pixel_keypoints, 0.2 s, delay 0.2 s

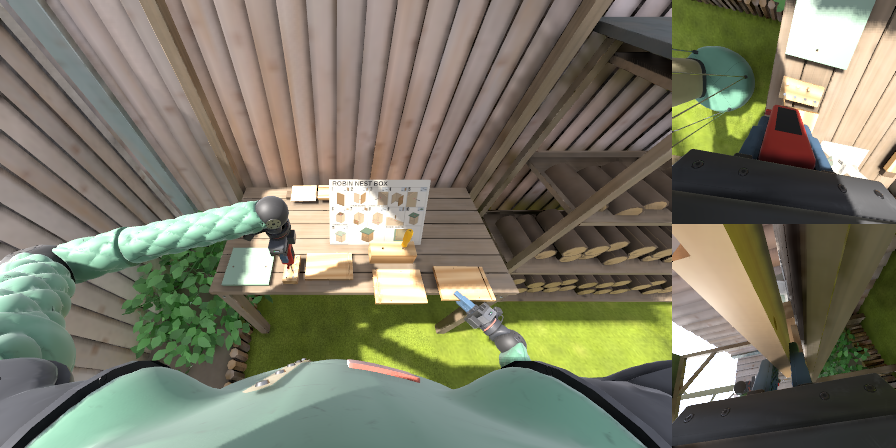R 464 277 864, -62 -62 49, 0 62 79, 16. L -169 98 756, 1 62 79, 0 -79 62, 42. Base. Head 0 52. Camera 1644, 0 -61 -79

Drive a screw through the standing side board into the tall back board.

R647644500619604507617607493 L443514512452534506449554515 B500500500
